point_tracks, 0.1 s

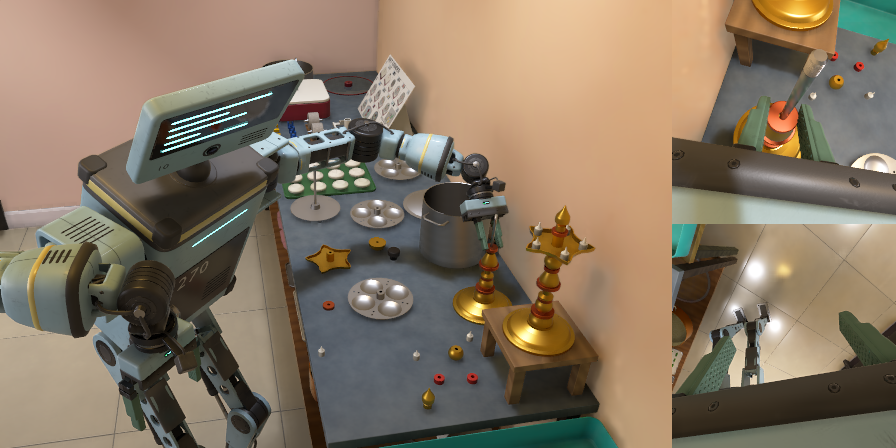R -266 272 1036, 0 84 54, -55 45 -70, 110. L 404 53 1704, 17 96 -23, -98 13 -17, 30. Base. Camera 1169, 0 -84 -54
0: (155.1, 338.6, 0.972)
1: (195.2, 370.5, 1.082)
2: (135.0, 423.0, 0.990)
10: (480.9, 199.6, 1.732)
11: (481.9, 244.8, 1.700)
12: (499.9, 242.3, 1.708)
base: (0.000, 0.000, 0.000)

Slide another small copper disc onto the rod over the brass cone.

0: (154.9, 338.6, 0.971)
1: (195.0, 370.5, 1.082)
2: (134.8, 423.1, 0.990)
10: (480.4, 203.2, 1.738)
11: (486.8, 247.6, 1.708)
12: (494.0, 246.5, 1.712)
